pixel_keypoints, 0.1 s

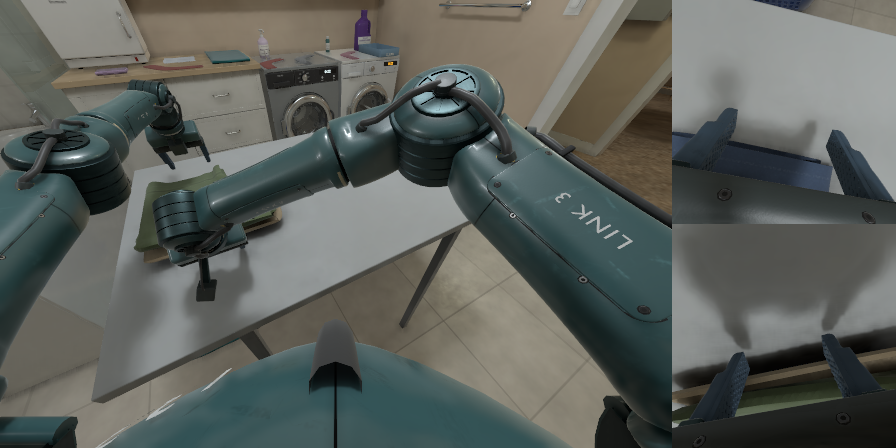R -240 55 468, -27 28 92, -88 33 -35, 70. L -434 -187 664, -20 39 90, 89 -32 33, 85. Base. Head 0 45. Camera 1196, 0 -71 -71

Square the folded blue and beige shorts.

R370517508 L338366515375405512336416513 B500500500 E500500
